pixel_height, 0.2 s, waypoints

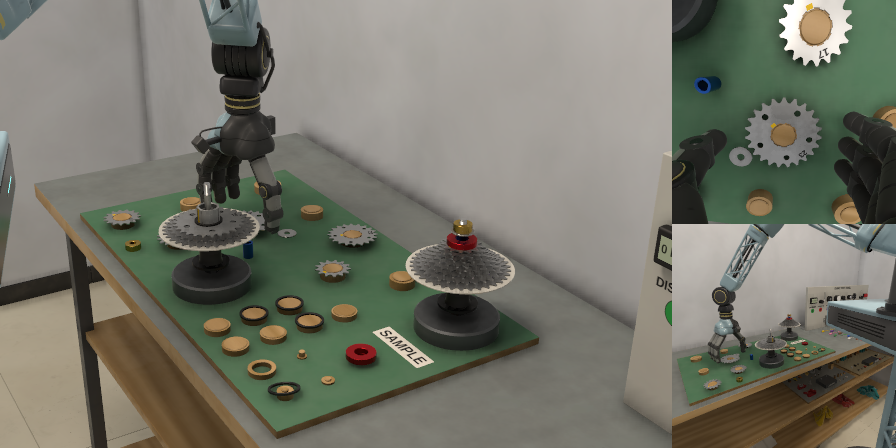R -155 681 1543, -1 100 1, -66 -2 75, 126, tips 0 -77 176, 30 73 178, 0 73 178, -30 73 178. Camera 740, 0 42 91, 100 -1 0

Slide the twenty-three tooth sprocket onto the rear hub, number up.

R244214041499499500484t500508500i500491500m500492500r500492500
